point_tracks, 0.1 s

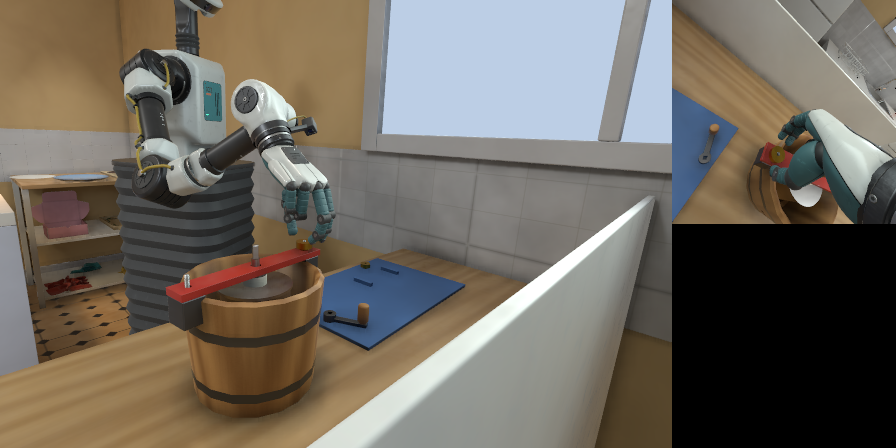R -50 12 606, -4 97 23, 74 19 -65, 41, tips 14 18 124, 23 76 125, 5 74 126, -10 41 59, -22 40 54. Base. Camera 366, 4 -97 -23
0: (306.3, 155.6, 0.578)
1: (291.8, 226.4, 0.625)
2: (317.6, 234.0, 0.586)
3: (0.014, 0.018, 0.124)
4: (0.023, 0.076, 0.125)
5: (0.005, 0.074, 0.126)
6: (-0.010, 0.041, 0.059)
7: (-0.022, 0.040, 0.054)
base: (0.000, 0.000, 0.000)

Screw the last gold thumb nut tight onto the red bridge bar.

0: (314.0, 147.0, 0.597)
1: (297.3, 216.6, 0.641)
2: (325.6, 222.6, 0.608)
3: (0.015, 0.019, 0.124)
4: (0.023, 0.075, 0.125)
5: (0.006, 0.075, 0.125)
6: (-0.010, 0.042, 0.064)
7: (-0.021, 0.040, 0.058)
